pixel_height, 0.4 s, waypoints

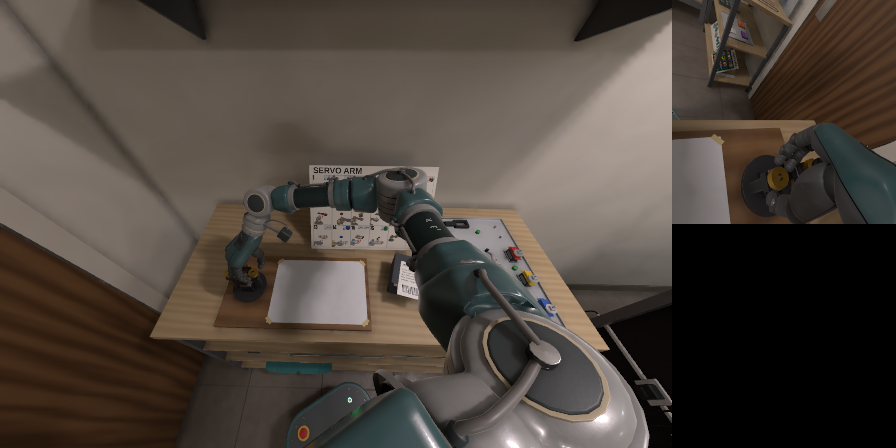R -237 576 307, 0 100 1, -69 0 -72, 31, tips 15 24 125, 24 70 126, 6 70 126, -10 40 66, -21 39 60. Base. Head -29 50. Camera 702, 0 77 64, 100 0 0

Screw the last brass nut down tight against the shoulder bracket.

R252271123500401499499t500500500i500499500m500500500r500500499l500500499 B500500500 E500500
